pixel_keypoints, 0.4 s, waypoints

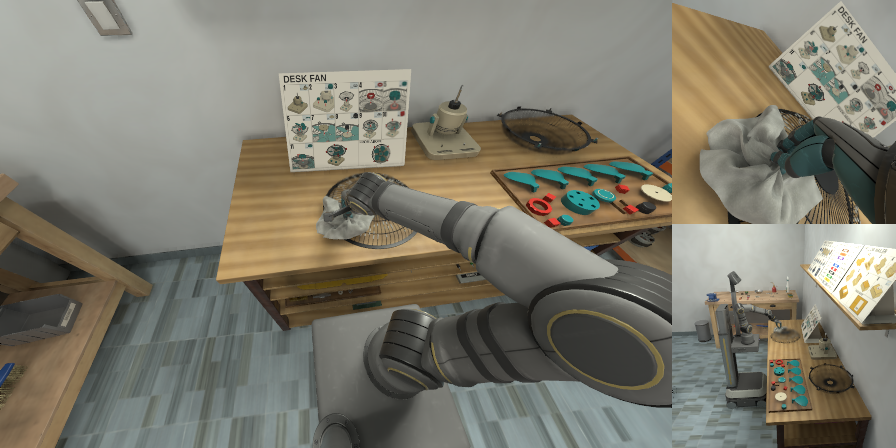R 33 -23 624, 0 61 80, -14 -79 60, 0, tips 19 42 102, 19 53 107, 5 35 101. Base. Head -9 53. Camera 533, 0 -61 -79

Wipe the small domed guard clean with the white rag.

R546455459539507464538498465t500528481i496466483m499497498 B500500500
